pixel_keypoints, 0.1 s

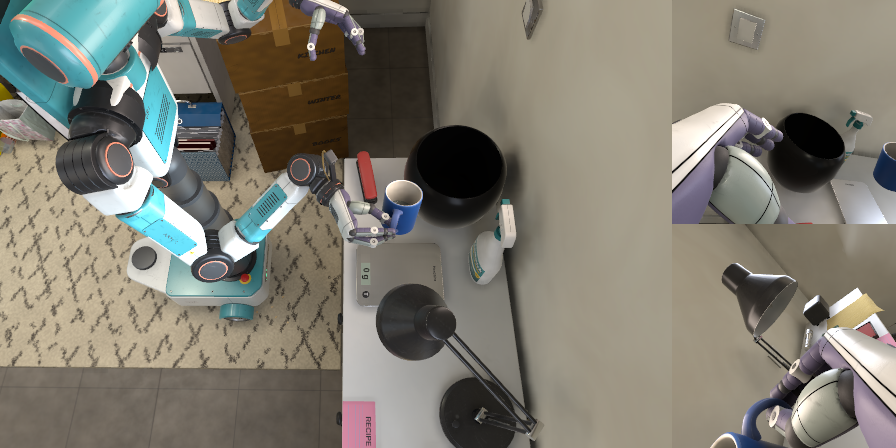R 111 10 958, 98 20 1, -18 90 -40, 3, tips 14 38 121, 20 55 121, 5 57 123, -13 53 119, -28 56 107. L 4 -393 1064, 15 98 16, -98 16 -7, 93, tips 15 10 122, 21 -103 119, 4 -105 123, -13 -106 119, -28 -101 98. Camera 1168, -5 -41 -91

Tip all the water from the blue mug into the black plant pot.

R508470493565480493564491496t512529484i500493498m499483491r500497499l500499500 L493159500
